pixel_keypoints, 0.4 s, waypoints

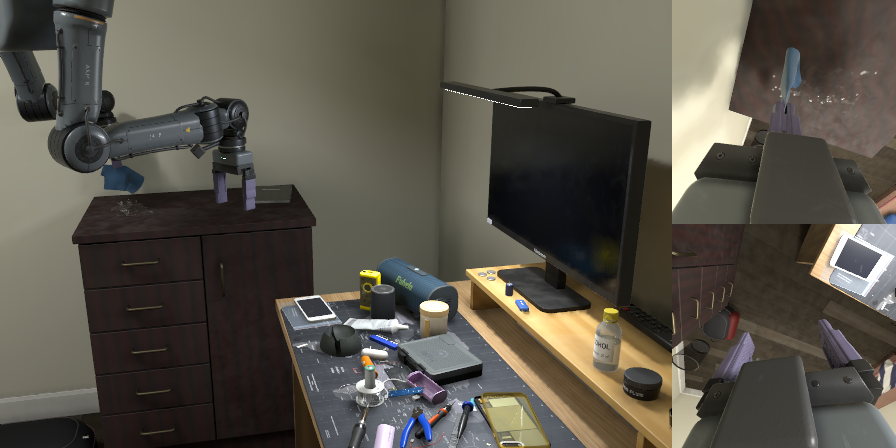R -242 -55 1614, 2 96 28, 73 18 -66, 94. L -721 -197 2219, 15 93 33, 40 25 -88, 2. Base. Camera 550, -2 -96 -28

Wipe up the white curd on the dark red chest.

R396391500 L272357500282410502281409498 B500500500
